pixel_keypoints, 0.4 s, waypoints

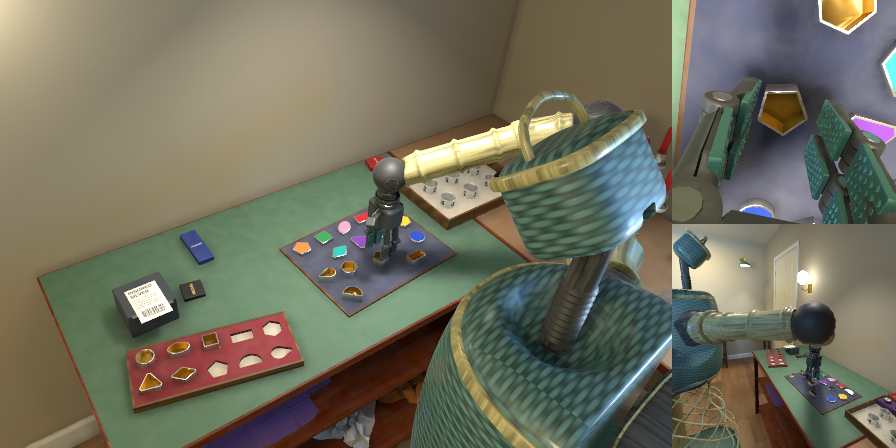R 121 58 1618, -5 77 64, -63 -52 58, 47. Camera 1156, 4 -76 -65

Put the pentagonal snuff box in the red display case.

R549480503553542503537522503
